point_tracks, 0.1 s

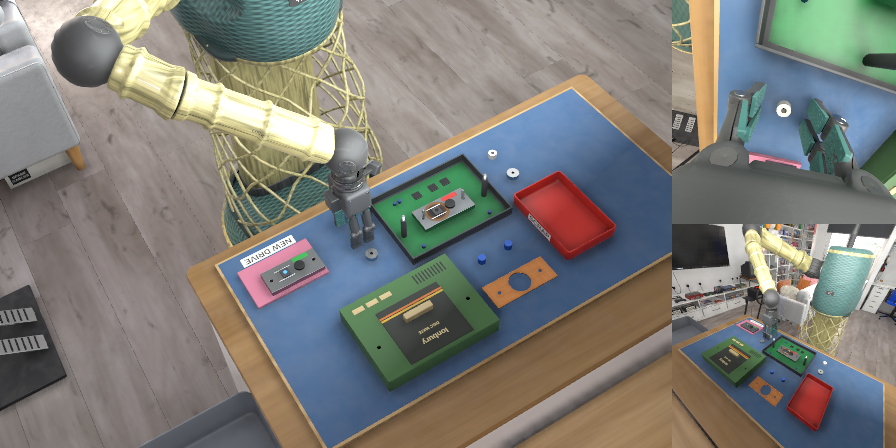R 37 6 1765, 9 61 79, 48 67 -57, 56. Camera 1429, -9 -61 -79
0: (348.5, 188.8, 1.671)
1: (343.9, 213.8, 1.787)
2: (362.1, 238.4, 1.744)

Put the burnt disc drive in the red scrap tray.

0: (348.3, 188.5, 1.670)
1: (342.3, 211.6, 1.789)
2: (363.4, 240.2, 1.740)
